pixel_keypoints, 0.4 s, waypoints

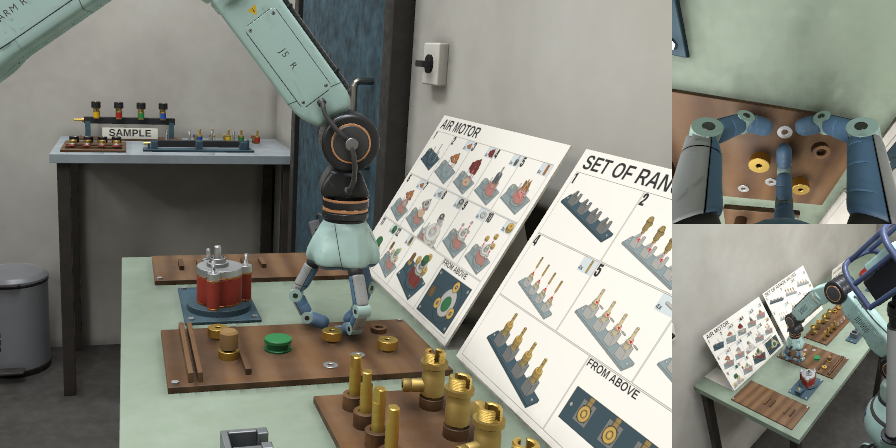R 5 139 1058, -4 98 21, 99 6 -8, 29, tips 0 -22 133, 19 11 133, -19 11 133. Base. Camera 364, 4 -98 -22

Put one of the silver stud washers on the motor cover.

R507527501488656500518659501t500504500i496498500m504497500 B500500500
